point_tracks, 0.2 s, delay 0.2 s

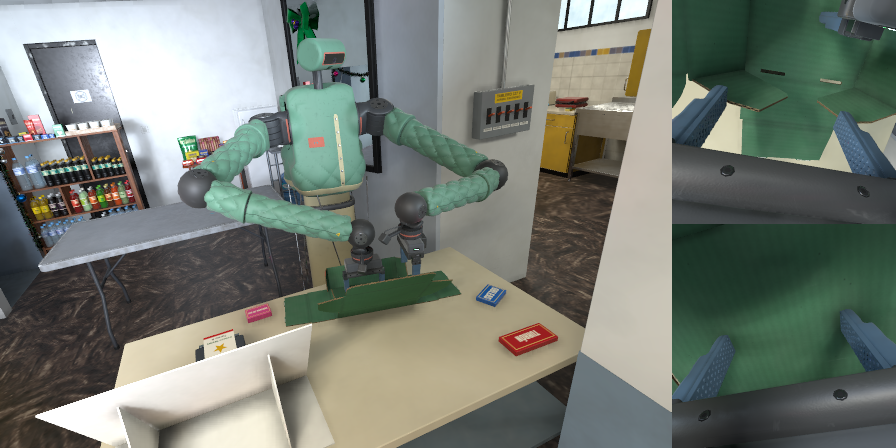R 94 219 1151, 10 92 39, -98 15 -11, 100. L 225 137 1089, 9 87 48, -13 -47 87, 101. Base. Camera 676, -10 -91 -39
0: (361.6, 258.1, 1.104)
1: (382.2, 287.5, 1.157)
2: (345.9, 293.9, 1.144)
10: (409.2, 234.1, 1.032)
11: (402.7, 256.9, 1.142)
12: (415.1, 279.8, 1.036)
base: (0.000, 0.000, 0.000)

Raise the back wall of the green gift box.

0: (361.6, 260.6, 1.108)
1: (382.2, 289.8, 1.161)
2: (345.9, 296.2, 1.148)
10: (405.3, 232.6, 1.069)
11: (399.7, 253.2, 1.185)
12: (410.5, 277.6, 1.072)
